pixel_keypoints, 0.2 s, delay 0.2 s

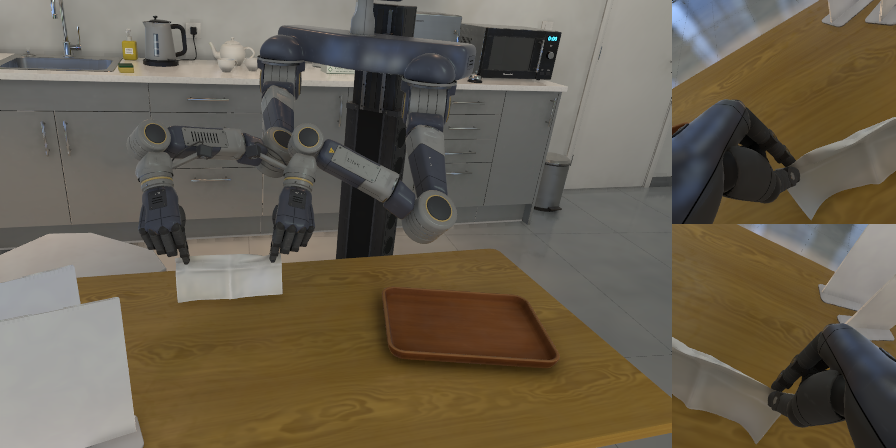R -293 63 1000, 19 88 44, 17 41 -89, 0, tips 15 38 125, 17 51 126, 6 43 68, -10 41 60, -21 40 55. L -123 60 1031, -32 88 35, -17 -42 89, 0, tips 15 -39 125, 17 -53 126, 6 -44 68, -10 -41 61, -22 -40 54. Camera 583, 7 -91 -41

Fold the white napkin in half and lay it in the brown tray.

R369442500388522501387531495t500507498i501493498m500500500r500500500l500500500 L496448486477526488477533488t500493498i501508498m500500500r500500500l500499500
